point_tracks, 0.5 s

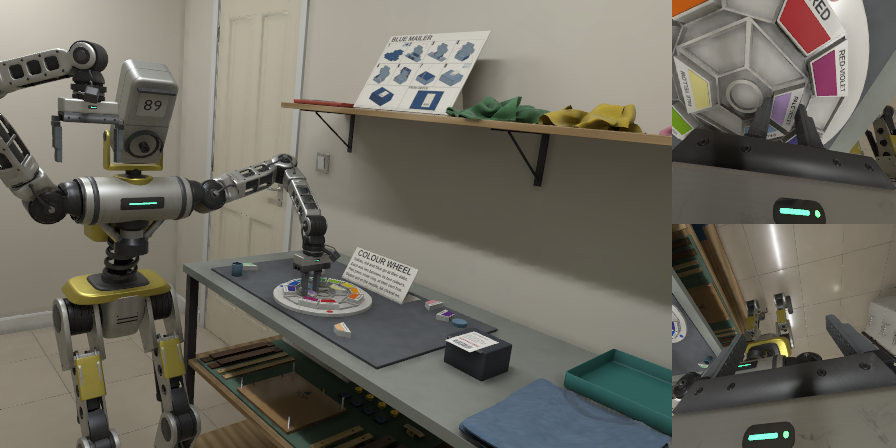R -536 -146 1178, -9 97 20, -76 7 -65, 110. L -81 209 1688, -9 97 21, -77 7 -64, 32. Base. Camera 598, 9 -97 -20
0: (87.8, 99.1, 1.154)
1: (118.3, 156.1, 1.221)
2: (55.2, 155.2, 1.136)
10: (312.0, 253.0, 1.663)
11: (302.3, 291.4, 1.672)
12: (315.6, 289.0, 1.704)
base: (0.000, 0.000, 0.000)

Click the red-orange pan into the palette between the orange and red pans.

0: (87.6, 99.3, 1.154)
1: (118.1, 156.2, 1.221)
2: (55.0, 155.4, 1.136)
10: (312.5, 252.1, 1.662)
11: (300.5, 290.8, 1.666)
12: (317.7, 287.8, 1.708)
